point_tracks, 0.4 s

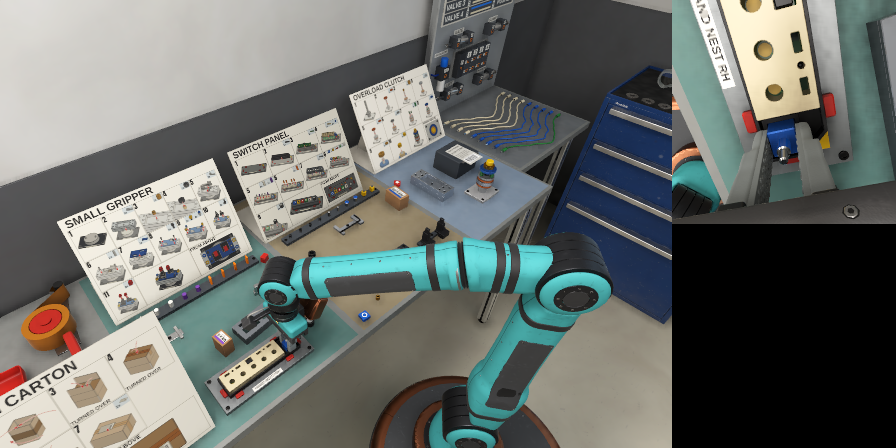R -117 288 1079, -1 75 66, -66 -50 56, 21. Base. Camera 975, 0 -74 -67
0: (283.4, 310.5, 1.000)
1: (291.9, 346.4, 1.068)
2: (281.8, 335.6, 1.091)
base: (0.000, 0.000, 0.000)

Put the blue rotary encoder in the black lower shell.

0: (283.3, 310.3, 0.999)
1: (293.1, 347.6, 1.064)
2: (280.5, 334.1, 1.093)
